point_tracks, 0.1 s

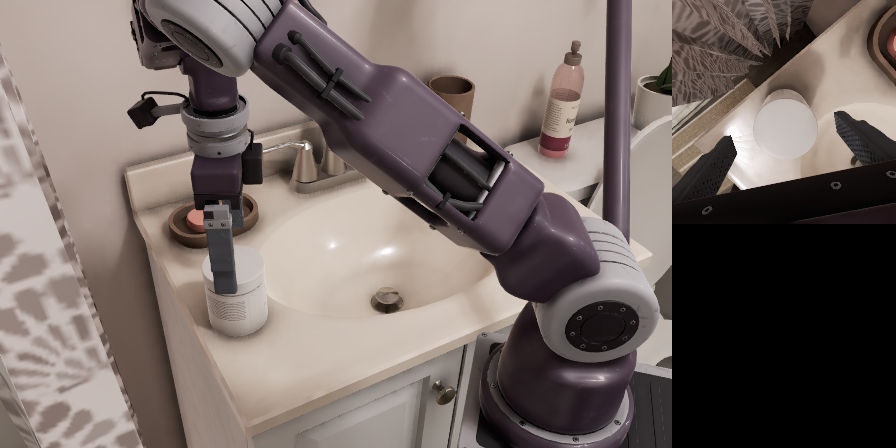R -126 30 808, -1 80 60, -4 -60 80, 110. Camera 620, 0 -80 -60
0: (219.9, 161.5, 0.736)
1: (224.1, 285.0, 0.756)
2: (233.0, 215.6, 0.860)

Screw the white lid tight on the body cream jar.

0: (216.2, 130.5, 0.714)
1: (220.8, 258.6, 0.734)
2: (230.3, 190.7, 0.838)
